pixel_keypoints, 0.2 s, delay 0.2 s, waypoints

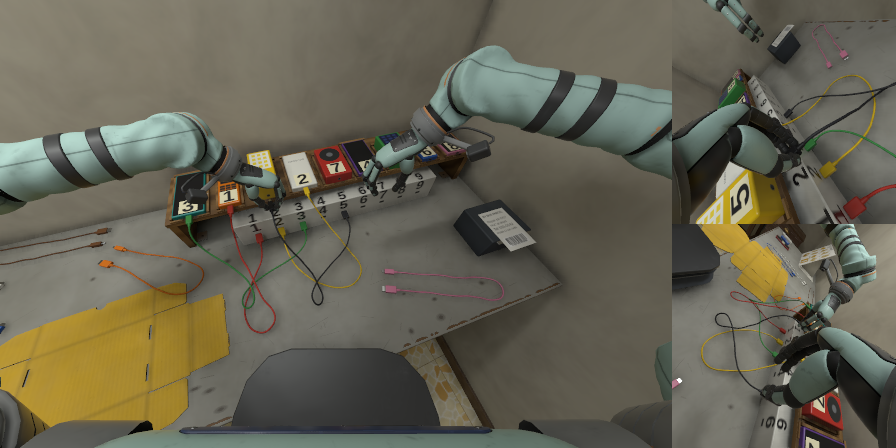R 98 -72 443, 0 59 81, -100 7 -5, 28, tips 13 19 104, 20 60 105, 6 60 106. L -145 -41 501, 0 59 81, -95 25 -18, 6, tips 12 -29 104, 20 -47 105, 6 -47 105. Base. Head 0 48. Camera 534, 0 -59 -81

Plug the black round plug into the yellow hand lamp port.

R561361499562443500535446499t501500500i500500500m499500500 L417406547429469541437466539t503482493i498510496m498508496 B500500501
